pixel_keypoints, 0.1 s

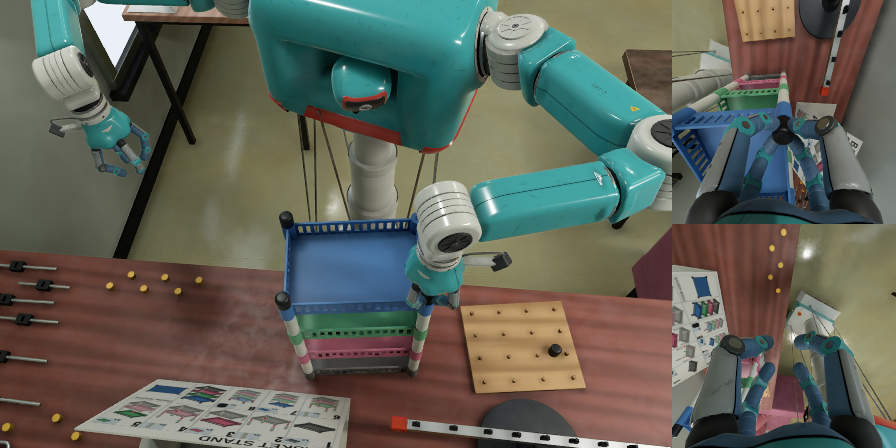R -391 -117 991, 19 58 79, 68 -66 32, 35, tips 0 -24 123, 24 0 123, 0 24 123, -24 0 123. L 145 107 802, 5 53 84, 67 61 -43, 17, tips 0 14 122, 15 0 122, 0 -16 122, -15 0 122. Base. Camera 1168, -6 -53 -85

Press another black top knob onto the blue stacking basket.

R262339500287419501307396499t500500500i500500499m500499500r500500500 L599551513596612515586598507t500469474i459500459m500541458r541500460
